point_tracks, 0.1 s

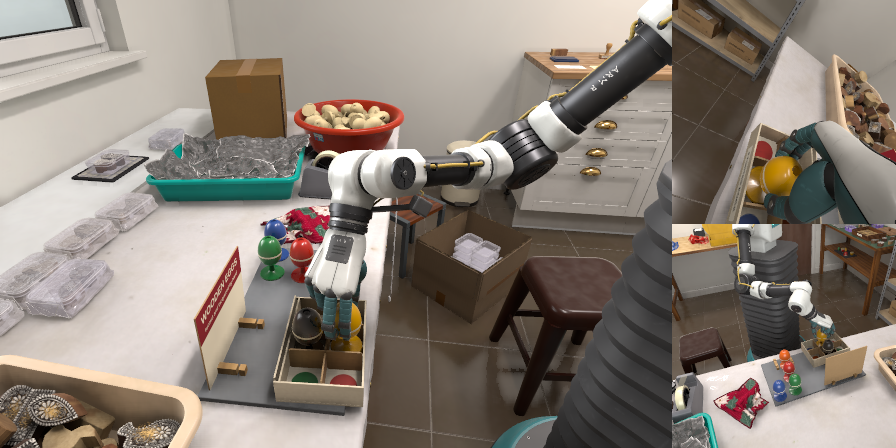R 16 147 628, 2 85 53, -34 50 -80, 40, tips 16 19 125, 24 73 126, 6 74 125, -10 43 56, -22 42 51. Base. Camera 546, -2 -85 -52
0: (344.3, 255.1, 0.565)
1: (351.2, 305.0, 0.652)
2: (338.8, 331.6, 0.604)
3: (0.016, 0.019, 0.125)
4: (0.024, 0.073, 0.126)
5: (0.006, 0.074, 0.125)
6: (-0.010, 0.043, 0.056)
7: (-0.022, 0.042, 0.051)
base: (0.000, 0.000, 0.000)

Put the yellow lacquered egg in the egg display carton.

0: (344.4, 258.4, 0.568)
1: (349.8, 310.6, 0.649)
2: (340.4, 330.8, 0.613)
3: (0.017, 0.033, 0.122)
4: (0.024, 0.066, 0.124)
5: (0.005, 0.068, 0.124)
6: (-0.011, 0.042, 0.056)
7: (-0.022, 0.042, 0.050)
